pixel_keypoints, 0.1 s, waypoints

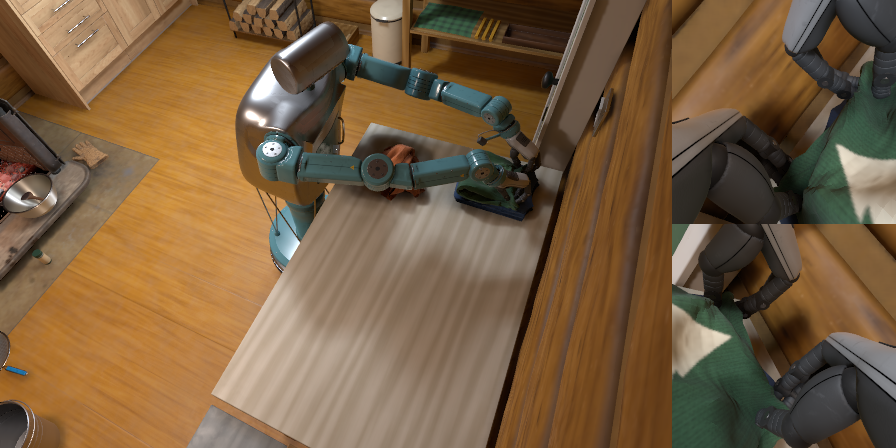R 549 -80 1372, 27 59 76, 96 -18 -20, 8, tips 22 31 124, 21 54 126, 4 54 125. L 603 -174 1426, 27 58 76, -72 -40 56, 9, tips 10 -30 123, 21 -51 125, 5 -57 127. Base. Camera 1223, -11 -55 -83

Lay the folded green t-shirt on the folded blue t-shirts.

R678424504664466506688460501t493480500i500528498m500523500 L688379502675414510697426493t506519501i500469500m499477498 B500500500
